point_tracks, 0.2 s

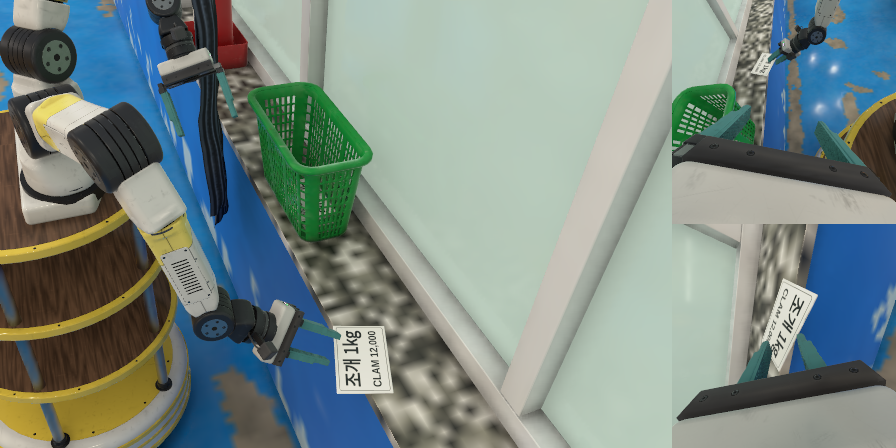R -17 244 1261, 77 33 54, -40 92 1, 45. L -278 -221 1365, 34 94 4, -94 34 -1, 110. Camera 1758, 6 -77 -64
0: (276.8, 331.5, 1.196)
1: (333.2, 331.1, 1.261)
2: (320.1, 361.0, 1.261)
10: (186.2, 67.3, 1.361)
11: (177.1, 130.6, 1.365)
12: (234.1, 110.2, 1.366)

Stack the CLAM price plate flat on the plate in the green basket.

0: (270.8, 333.0, 1.205)
1: (330.0, 333.5, 1.259)
2: (315.6, 361.3, 1.269)
10: (186.2, 67.4, 1.361)
11: (177.1, 130.6, 1.365)
12: (234.1, 110.3, 1.366)
